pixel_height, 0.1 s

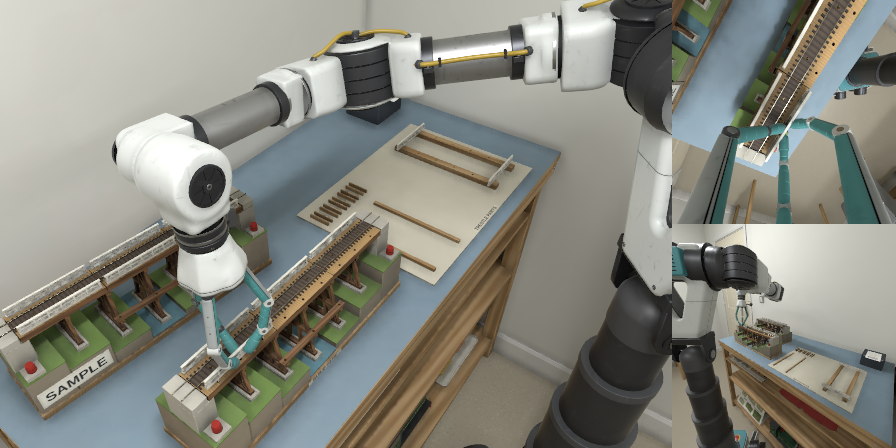R -136 646 476, 8 100 -4, 80 -9 -59, 10, tips 0 -4 199, 13 8 200, -13 8 200. Base. Camera 817, 0 66 75, 100 0 0

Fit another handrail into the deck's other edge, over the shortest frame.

R236351167500500500490t500508497i497493498m502494499 B500500500
